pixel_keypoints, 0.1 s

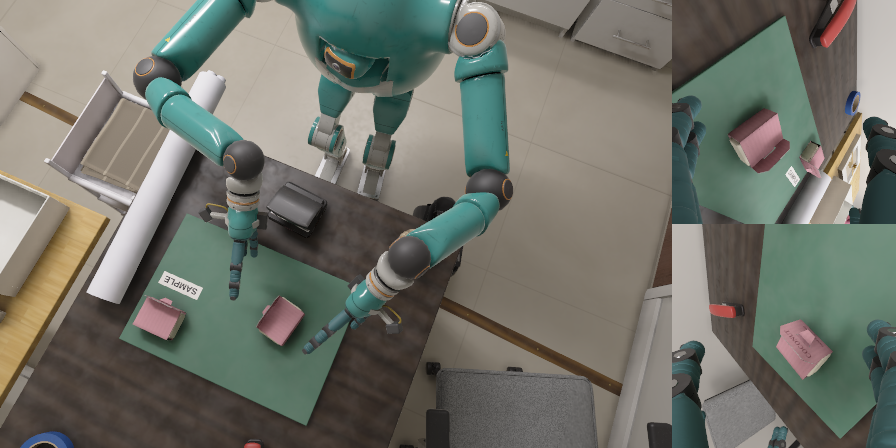R -190 92 939, -11 88 47, 2 -47 88, 126, tips 0 -76 146, 12 74 147, -12 74 146. L -6 210 906, -55 66 51, -55 17 -82, 126, tips 0 75 146, 12 -74 147, -12 -74 147. Base. Camera 1919, 1 -27 -96

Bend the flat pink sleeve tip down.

R406482494397593494411534495t500500500i500500500m500501500 L536605494477680495518639495t500500500i500500500m500499500 B500500500
